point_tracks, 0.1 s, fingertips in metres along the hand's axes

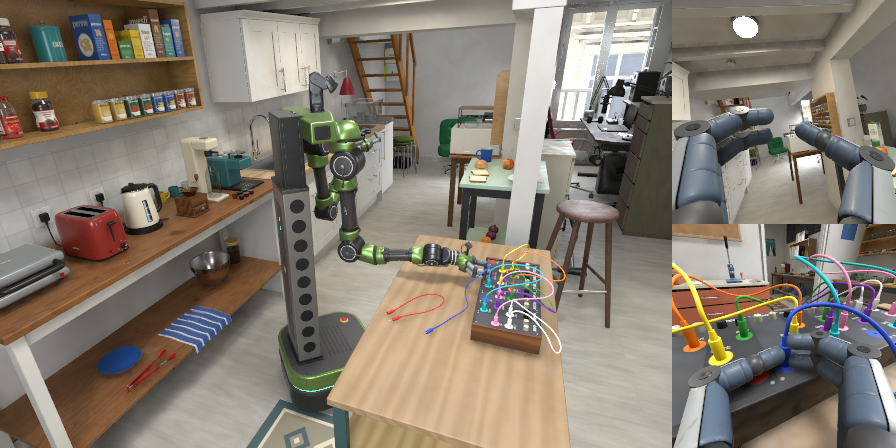R 589 186 1522, 66 34 -67, -75 20 -63, 1, tips 0 -8 126, 12 11 130, -12 11 131. L 214 -537 2331, 46 -77 45, 88 33 -33, 21, tips 0 20 130, 12 -18 131, -12 -18 131. Base. Camera 877, -5 -92 -39
0: (463.2, 259.6, 1.602)
1: (492.4, 271.5, 1.528)
2: (489.5, 273.1, 1.515)
3 thumb: (0.000, -0.008, 0.126)
4 index: (0.012, 0.011, 0.130)
5 middle: (-0.012, 0.011, 0.131)
10: (363.2, 144.3, 2.277)
11: (375.3, 131.1, 2.324)
12: (368.8, 129.3, 2.338)
13 thumb: (0.000, 0.020, 0.130)
14 index: (0.012, -0.018, 0.131)
15 middle: (-0.012, -0.018, 0.131)
base: (0.000, 0.000, 0.000)

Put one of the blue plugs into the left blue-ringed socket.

0: (462.5, 262.3, 1.609)
1: (491.3, 274.7, 1.536)
2: (488.6, 276.2, 1.523)
3 thumb: (0.000, 0.010, 0.113)
4 index: (0.012, -0.006, 0.120)
5 middle: (-0.012, -0.008, 0.119)
10: (363.2, 144.3, 2.277)
11: (375.3, 131.1, 2.324)
12: (368.9, 129.3, 2.338)
15 middle: (-0.012, -0.019, 0.131)
